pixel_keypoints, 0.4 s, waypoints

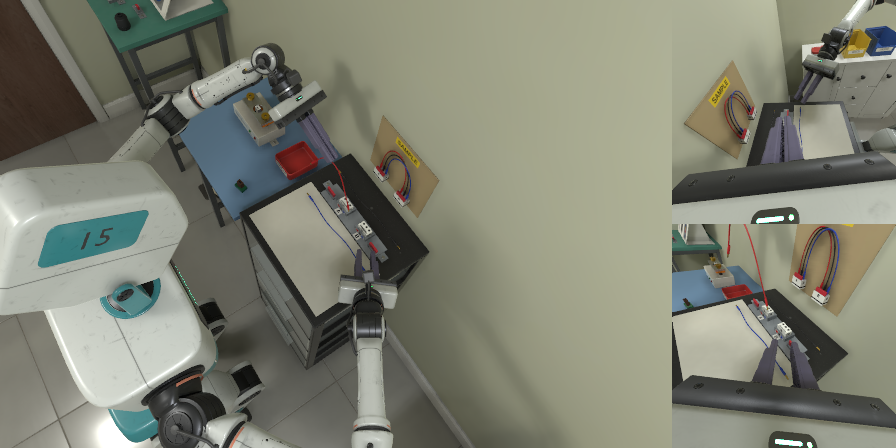R 76 83 1121, 3 -51 86, 99 13 3, 24. L -13 -164 1059, 53 79 30, -71 61 -34, 3. Base. Camera 1128, 8 -42 -90

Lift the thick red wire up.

R530591500 L450368485470440486480430488 B500500500
